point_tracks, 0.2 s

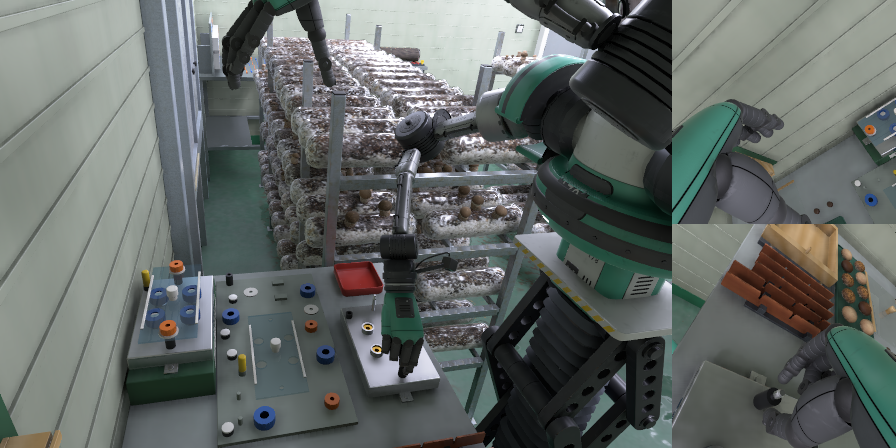R 134 266 878, -6 88 48, 8 48 -87, 15, tips 15 26 124, 15 69 126, 6 43 73, -10 41 64, -22 39 59. L -66 -183 559, -6 87 48, 97 -6 22, 96, tips 15 12 123, 21 -106 124, 4 -106 125, -13 -107 122, -28 -104 102. Base. Camera 720, 6 -87 -48
0: (412.3, 311.0, 0.821)
1: (401.6, 352.6, 0.894)
2: (405.4, 366.1, 0.863)
3: (0.015, 0.026, 0.124)
4: (0.015, 0.069, 0.126)
5: (0.006, 0.043, 0.073)
6: (-0.010, 0.041, 0.064)
7: (-0.022, 0.039, 0.059)
10: (282.1, -35.7, 0.500)
11: (327.6, 76.4, 0.571)
12: (234.0, 75.0, 0.546)
13: (0.015, 0.012, 0.123)
14: (0.021, -0.106, 0.124)
15: (0.004, -0.106, 0.125)
16: (-0.013, -0.107, 0.122)
17: (-0.028, -0.104, 0.102)
base: (0.000, 0.000, 0.000)

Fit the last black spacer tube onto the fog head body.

0: (406.9, 297.4, 0.817)
1: (398.6, 340.3, 0.890)
2: (399.1, 353.3, 0.858)
4: (0.015, 0.068, 0.126)
5: (0.006, 0.044, 0.074)
6: (-0.010, 0.041, 0.065)
7: (-0.021, 0.039, 0.059)
10: (282.5, -36.1, 0.501)
11: (327.9, 76.1, 0.572)
12: (234.4, 74.6, 0.546)
